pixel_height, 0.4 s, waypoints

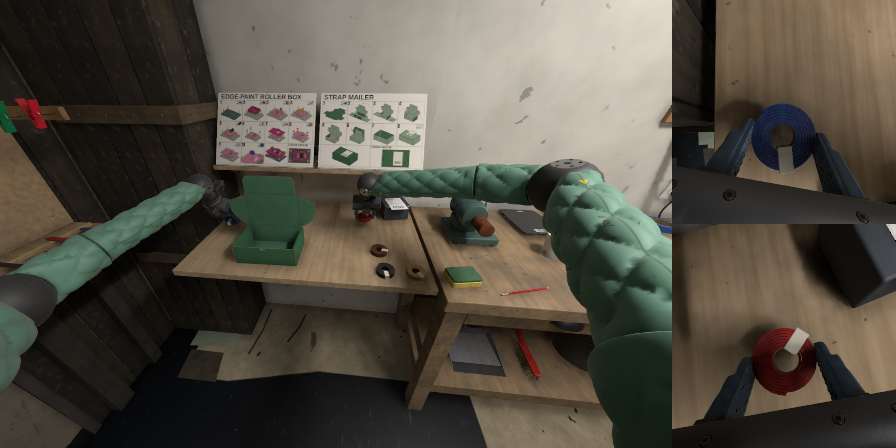R 128 490 866, 4 89 46, 100 0 -8, 62. L -456 493 849, 16 88 44, 94 0 -34, 61. Base. Head -8 31. Camera 540, 0 52 85, 100 0 0

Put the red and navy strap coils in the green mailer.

R347222087495500501496 L230217047500500500495 B500500500 E501500
